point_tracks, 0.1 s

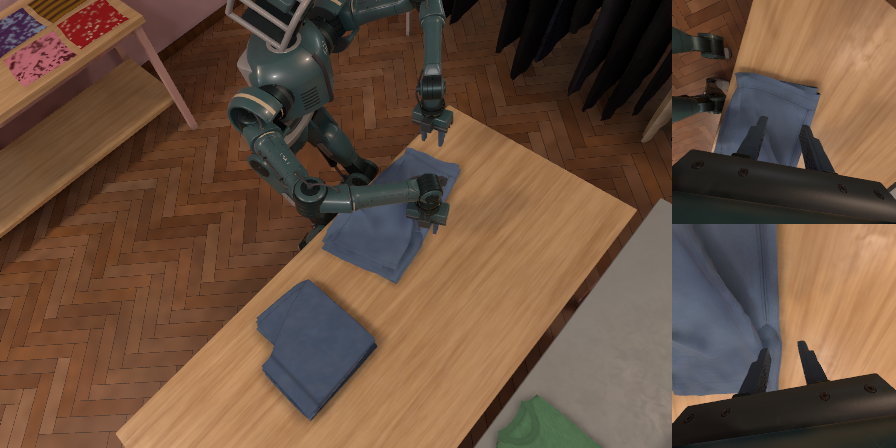R 266 11 1381, 14 49 86, 94 21 -27, 38. L 298 -262 1454, 18 51 84, 83 38 -41, 45. Base. Camera 2135, -12 -48 -87
0: (427.0, 205.4, 1.278)
1: (416.1, 224.7, 1.389)
2: (435.7, 228.9, 1.373)
10: (431.5, 110.4, 1.354)
11: (441.4, 141.4, 1.441)
12: (422.1, 135.0, 1.468)
base: (0.000, 0.000, 0.000)

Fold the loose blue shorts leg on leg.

0: (426.5, 200.2, 1.263)
1: (414.8, 221.2, 1.372)
2: (435.1, 222.9, 1.361)
